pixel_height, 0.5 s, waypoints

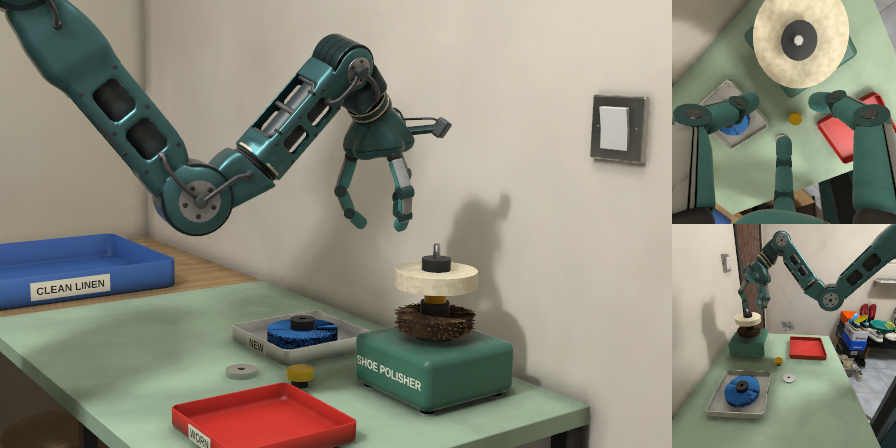R 75 222 1353, 13 99 10, -52 16 -84, 56, tips 0 -37 153, 32 18 153, -31 18 153. Base. Camera 479, 0 17 99, 100 -1 0

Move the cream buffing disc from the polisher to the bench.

R435226244489515515499t500500500i500500500m500500500 B500500500
